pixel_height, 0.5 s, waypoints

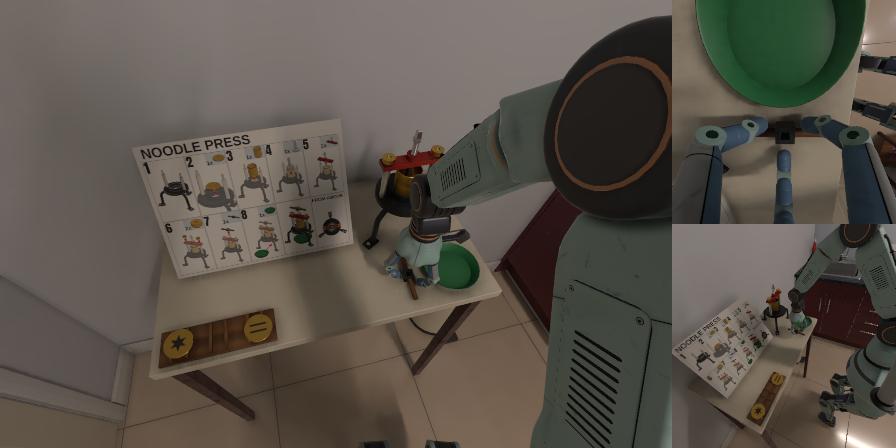R 169 628 361, 0 100 0, -36 0 -93, 44, tips 0 -30 146, 26 15 146, -26 15 146. Base. Camera 653, 0 78 62, 100 0 0

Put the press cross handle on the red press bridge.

R408272017500500500494t500504500i496498500m504498500 B500500500
